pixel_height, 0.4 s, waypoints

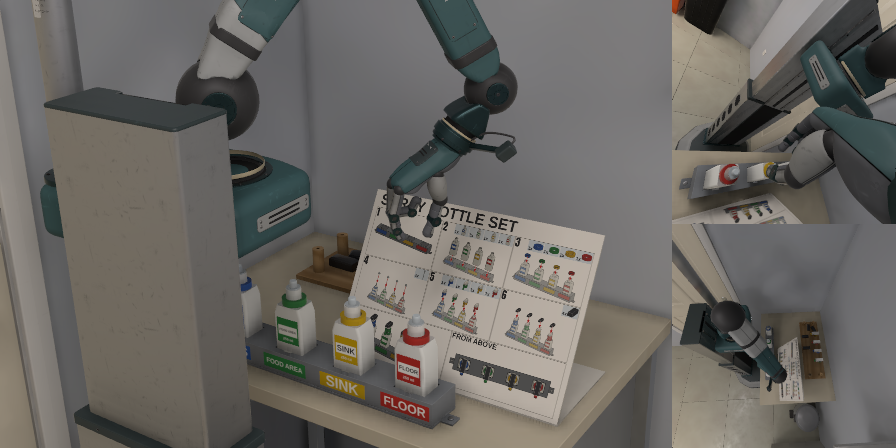R 93 581 1397, -4 99 10, -96 -1 -27, 14, tips 15 26 124, 15 68 126, 6 43 74. Base. Camera 889, -1 38 93, 100 4 0

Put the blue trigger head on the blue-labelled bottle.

R414225313505493497508t500490501i500509500m500500500 B500500500
